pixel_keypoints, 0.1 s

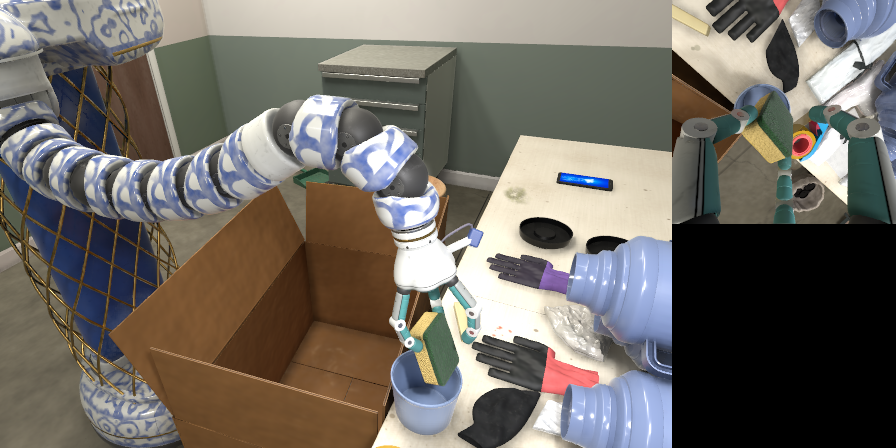R 155 156 646, 30 89 34, -15 39 -91, 67, tips 0 -42 147, 35 20 147, -36 22 147. Camera 680, -6 -85 -52

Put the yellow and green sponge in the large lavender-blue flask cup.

R584578529598652525602704536t500500500i500500500m501499500
